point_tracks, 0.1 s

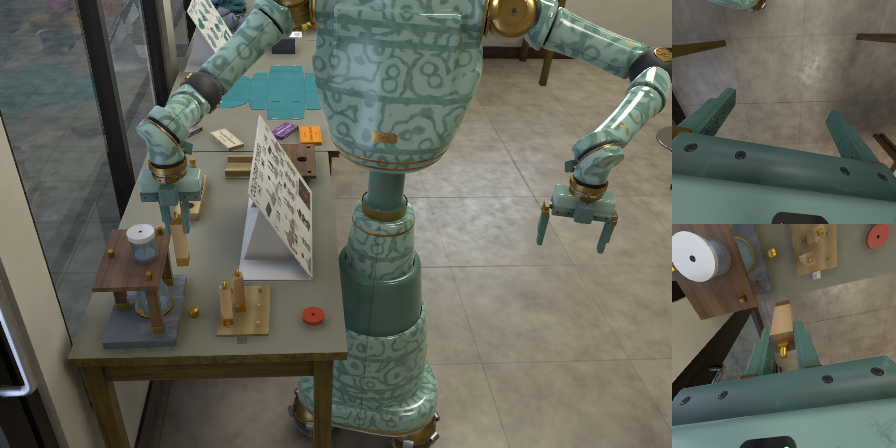R -314 5 1236, -2 82 58, 100 -2 7, 23. L 483 37 1285, -3 82 58, 98 14 -15, 110. Base. Camera 1051, 3 -82 -58
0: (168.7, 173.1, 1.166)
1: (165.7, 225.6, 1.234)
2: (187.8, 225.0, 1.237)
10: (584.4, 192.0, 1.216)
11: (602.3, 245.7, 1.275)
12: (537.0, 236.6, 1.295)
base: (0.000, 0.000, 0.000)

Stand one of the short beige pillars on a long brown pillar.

0: (141.0, 169.0, 1.167)
1: (145.2, 221.5, 1.236)
2: (155.5, 221.3, 1.237)
10: (584.3, 191.9, 1.216)
11: (602.2, 245.6, 1.275)
12: (536.9, 236.5, 1.295)
